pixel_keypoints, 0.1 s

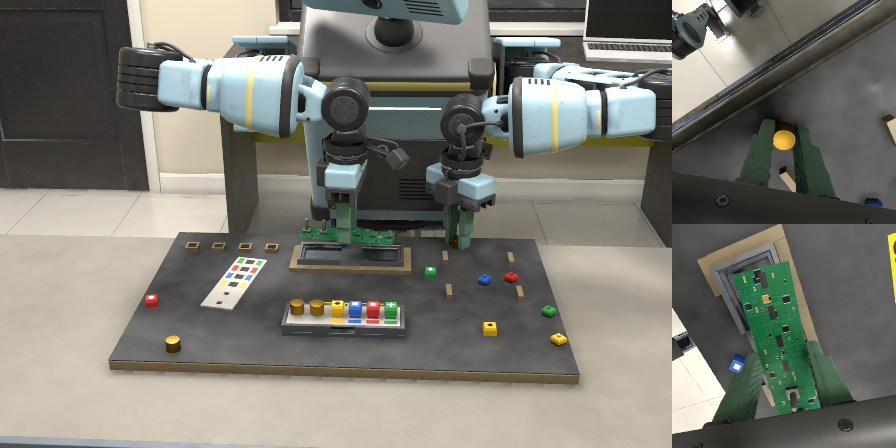R 17 8 1299, 1 90 43, -19 42 -89, 41. L 204 25 1368, 2 90 43, 66 31 -69, 19. Base. Camera 644, -1 -90 -43

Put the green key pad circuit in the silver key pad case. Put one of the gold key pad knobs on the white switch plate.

R514402506515495503512517508 L623422500626525502613516498 B500500500
